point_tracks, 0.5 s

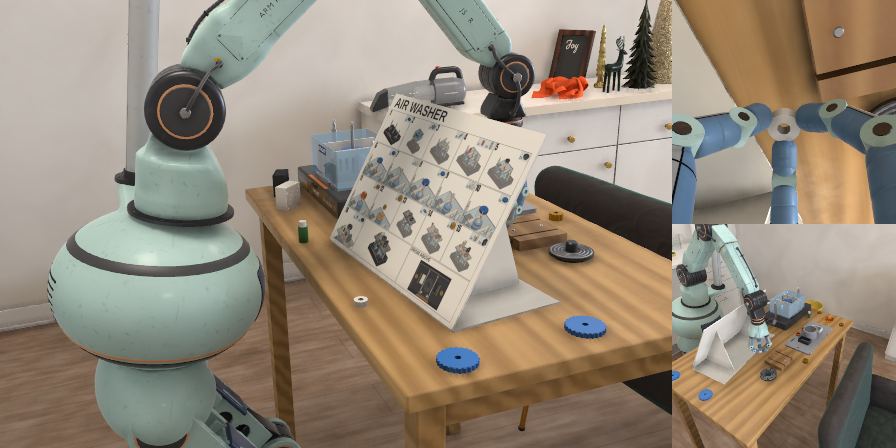R 291 -10 1276, 5 94 34, 90 11 -43, 19, tips 0 -17 145, 15 9 145, -15 9 145. Base. Camera 496, -4 -94 -34
0: (502.6, 150.9, 1.236)
1: (489.6, 216.2, 1.285)
2: (511.6, 218.5, 1.268)
3: (0.000, -0.017, 0.145)
4: (0.015, 0.009, 0.145)
5: (-0.015, 0.009, 0.145)
base: (0.000, 0.000, 0.000)

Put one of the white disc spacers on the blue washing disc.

0: (465.3, 112.9, 1.321)
1: (458.1, 175.8, 1.367)
2: (470.3, 176.9, 1.357)
3: (0.000, -0.015, 0.144)
4: (0.012, 0.007, 0.144)
5: (-0.012, 0.007, 0.144)
